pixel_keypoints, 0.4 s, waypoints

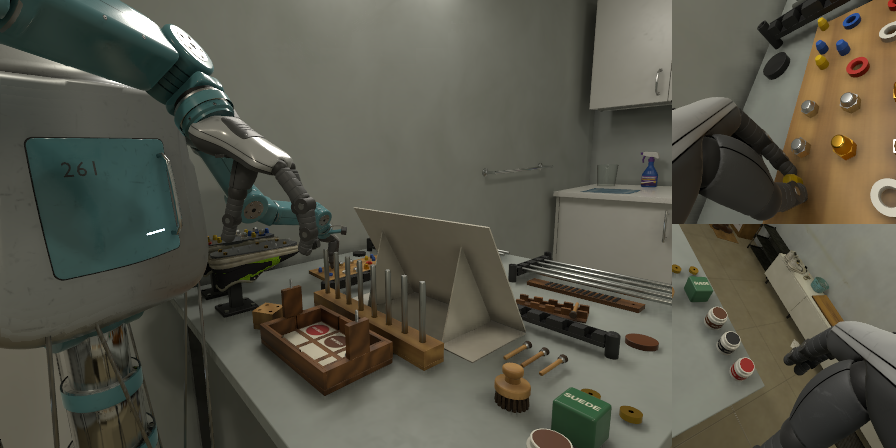R -79 14 436, 4 98 18, 88 5 -48, 96, tips 15 -12 123, 21 106 124, 4 106 125. L -9 142 1362, 5 98 19, -23 19 -95, 0, tips 15 -36 124, 16 -59 125, 6 -44 69. Base. Camera 416, -4 -98 -18

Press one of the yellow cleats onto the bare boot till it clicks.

R422356501 L495507499496557502496556495t502487495i502512496m500500495 B500500500
